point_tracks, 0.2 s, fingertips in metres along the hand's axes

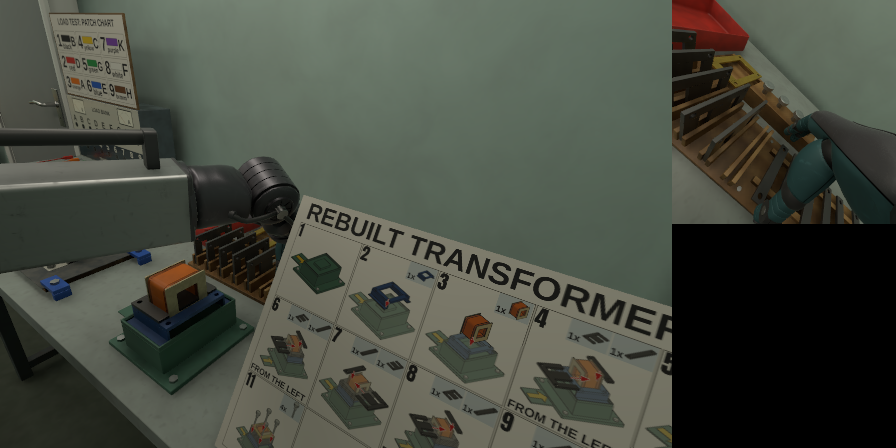R -70 97 621, -8 90 42, 44 -35 83, 93, tips 15 -10 122, 23 104 119, 6 105 123, -9 31 78, -18 32 70. Base. Camera 402, 8 -90 -42
0: (298.8, 216.0, 0.571)
1: (279.1, 291.7, 0.575)
2: (311.9, 261.9, 0.668)
3 thumb: (0.015, -0.010, 0.122)
4 index: (0.023, 0.104, 0.119)
5 middle: (0.006, 0.105, 0.123)
6 ring: (-0.009, 0.031, 0.078)
7 little: (-0.018, 0.032, 0.070)
base: (0.000, 0.000, 0.000)

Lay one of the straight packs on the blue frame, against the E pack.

0: (298.4, 220.6, 0.574)
1: (278.9, 295.8, 0.578)
2: (311.6, 265.7, 0.672)
7 little: (-0.018, 0.032, 0.071)
